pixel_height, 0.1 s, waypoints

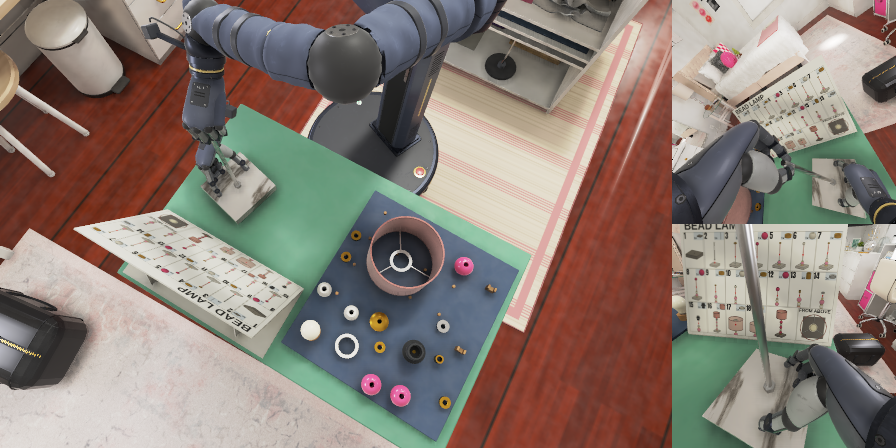R -270 1039 447, 44 81 -38, -64 -1 -77, 55, tips 20 -1 125, 17 96 126, 6 43 73, -10 41 64, -21 39 58. L -253 778 434, 0 100 0, 24 0 97, 0, tips 15 -38 124, 17 -56 125, 6 -44 68, -10 -40 61, -21 -39 55. Base. Camera 1081, 0 95 30, 100 0 0

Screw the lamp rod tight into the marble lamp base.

R231179030502501500501t495499500i499499500m500500500r500500499l500500500 L207133303501556500501t502481492i503521490m500500498r500500499l500500498 B500500500
